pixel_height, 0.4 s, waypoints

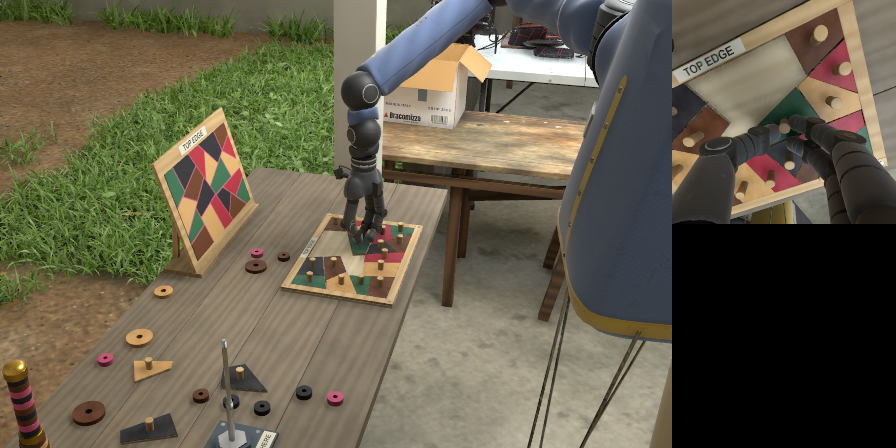R 63 927 1648, 0 100 -1, 68 1 74, 8, tips 0 -16 176, 15 15 178, -15 14 178. Base. Camera 966, 0 48 88, 100 0 0

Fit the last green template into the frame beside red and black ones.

R362233038501499500498t500501500i500499500m500500500 B500500500
